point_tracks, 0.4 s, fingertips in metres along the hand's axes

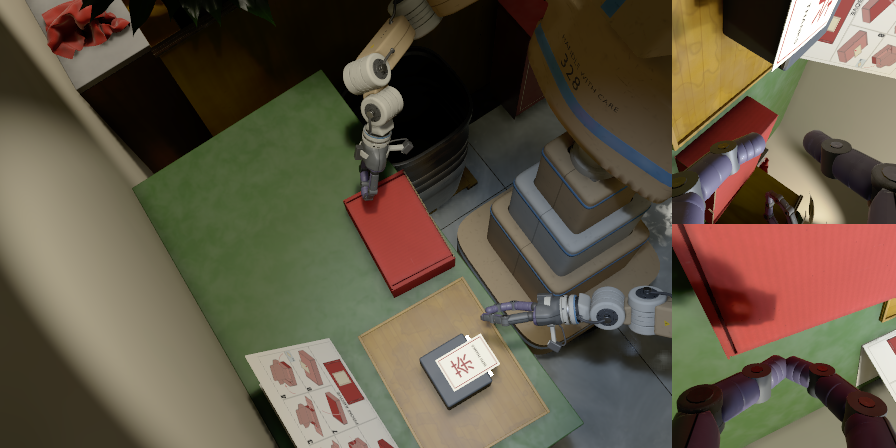R 67 -70 1667, -11 72 68, 22 69 -69, 0, tips 0 -5 145, 0 6 146. L 326 189 1567, -90 10 43, -40 22 -89, 26, tips 0 22 146, 0 -21 147. Base. Camera 2549, -14 -33 -93
0: (372.7, 149.7, 1.585)
1: (363.6, 188.9, 1.674)
2: (365.8, 194.8, 1.660)
3 thumb: (0.000, -0.005, 0.145)
4 index: (0.000, 0.006, 0.146)
10: (547.5, 309.8, 1.516)
11: (487.1, 316.1, 1.547)
12: (491.8, 309.0, 1.588)
13 thumb: (0.000, 0.022, 0.146)
14 index: (0.000, -0.021, 0.147)
base: (0.000, 0.000, 0.000)

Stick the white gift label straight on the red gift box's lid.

0: (368.0, 141.7, 1.592)
1: (359.1, 179.3, 1.684)
2: (360.4, 185.4, 1.671)
3 thumb: (0.000, -0.003, 0.145)
4 index: (0.000, 0.002, 0.145)
10: (572.3, 348.4, 1.496)
11: (510.1, 349.3, 1.522)
12: (514.2, 349.4, 1.564)
13 thumb: (0.000, 0.021, 0.146)
